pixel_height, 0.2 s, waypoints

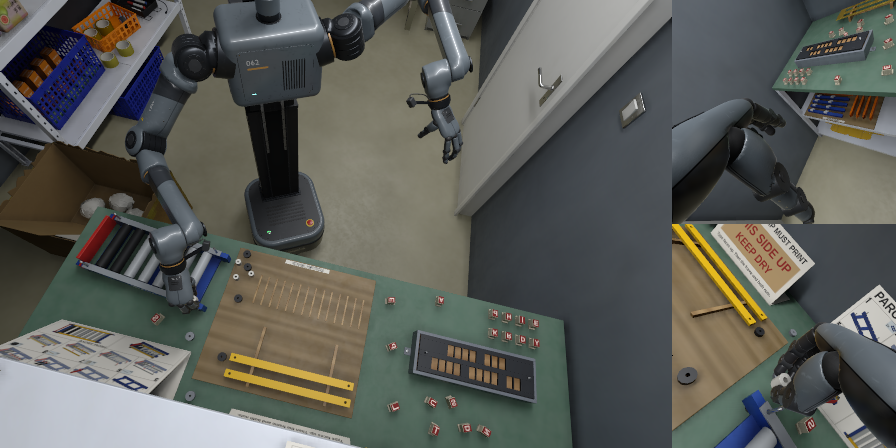R -325 1038 232, 0 100 0, 13 0 -99, 10, tips 17 33 123, 25 61 124, 6 58 124, -13 42 57. L 398 854 695, 0 100 0, -67 0 74, 96, tips 17 13 122, 29 -106 123, 6 -107 125, -18 -107 121. Base. Camera 1178, 8 90 43, 100 -9 0

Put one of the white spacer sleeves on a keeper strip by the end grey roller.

R183296135500500500490t500507498i500498500m500496498r500500500 L434146325 B500500500
